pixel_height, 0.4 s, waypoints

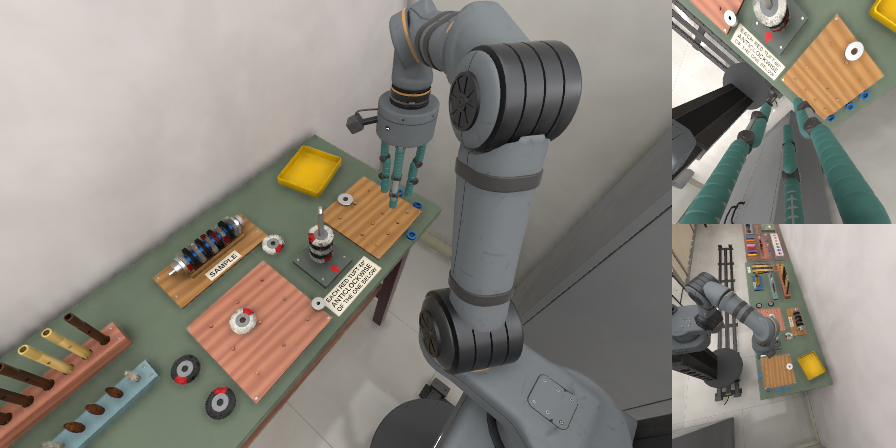R 134 523 476, 4 99 -13, -69 12 71, 41. Base. Camera 726, 2 80 60, 100 -2 0

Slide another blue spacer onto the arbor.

R421214092512552499500 B500500500
